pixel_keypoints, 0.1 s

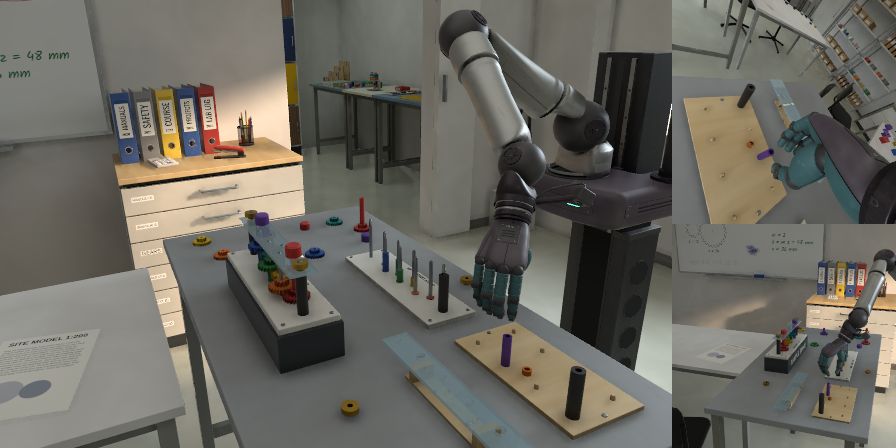R 282 133 855, 4 94 34, -45 32 -83, 26, tips 15 26 124, 22 67 125, 4 67 125, -13 68 122, -27 70 109. Base. Camera 532, -4 -94 -34

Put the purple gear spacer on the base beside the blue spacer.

R682536494678631492674647496t500500500i500500500m500500500l500500500 B500500500
